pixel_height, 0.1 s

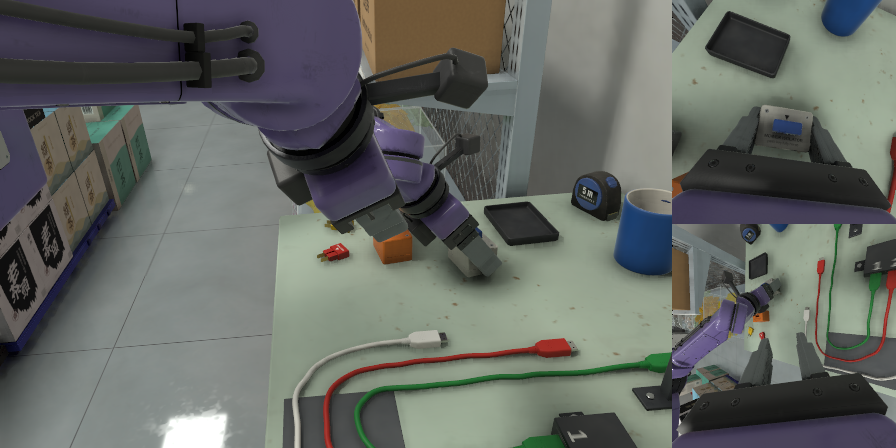R 24 207 398, 29 75 60, 28 53 -80, 36. L 172 414 638, 59 79 18, 30 0 -96, 64. Camera 439, -3 49 87, 100 6 0

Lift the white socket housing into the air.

R377202232 L476230057500501500490
